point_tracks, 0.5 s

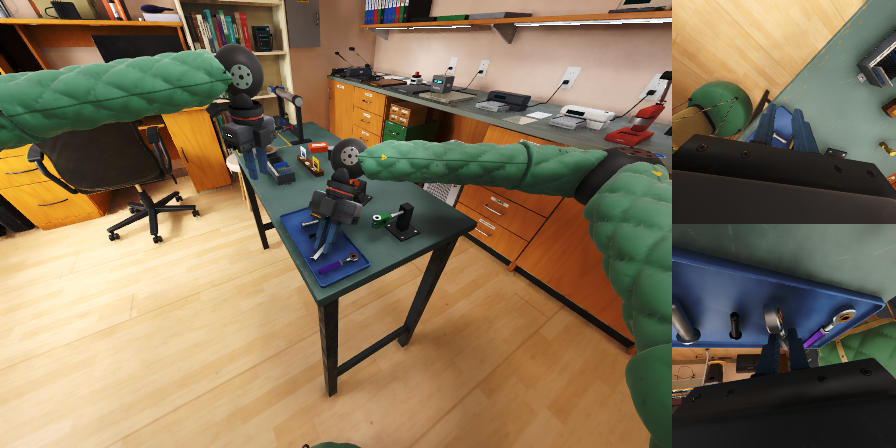R -30 53 533, -30 94 15, 86 34 -39, 14. L -195 -132 570, -5 75 66, 51 -55 66, 24. Camera 404, 0 -77 -64
0: (337.4, 196.4, 0.515)
1: (316.1, 242.8, 0.539)
2: (328.1, 248.1, 0.526)
10: (247.8, 120.5, 0.491)
11: (263.6, 167.2, 0.584)
12: (250.9, 174.1, 0.556)

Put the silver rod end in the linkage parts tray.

0: (337.4, 196.8, 0.516)
1: (313.1, 241.7, 0.544)
2: (331.4, 249.9, 0.524)
10: (248.0, 120.6, 0.491)
11: (263.7, 167.3, 0.585)
12: (251.0, 174.1, 0.556)
